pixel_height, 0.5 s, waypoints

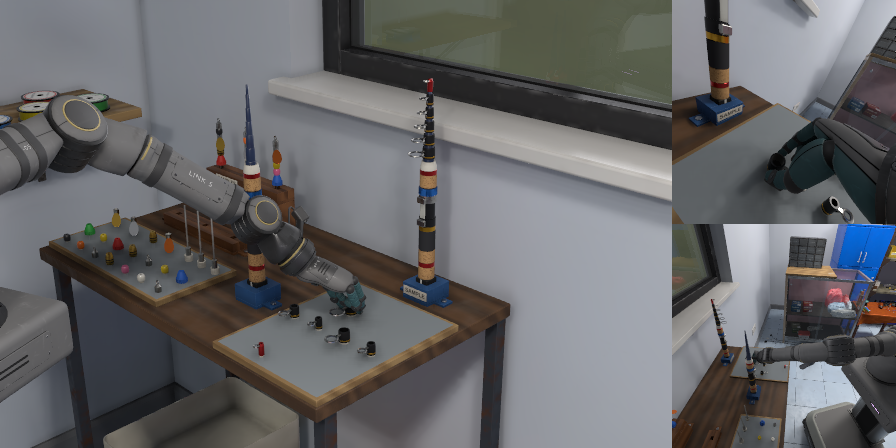R 11 719 1393, 27 89 38, 81 0 -59, 11, tips 13 22 105, 13 56 106, 5 36 63. Base. Camera 748, -1 38 92, 100 2 0

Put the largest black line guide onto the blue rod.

R349305029500500500489t500506498i500493498m500500497 B500500500
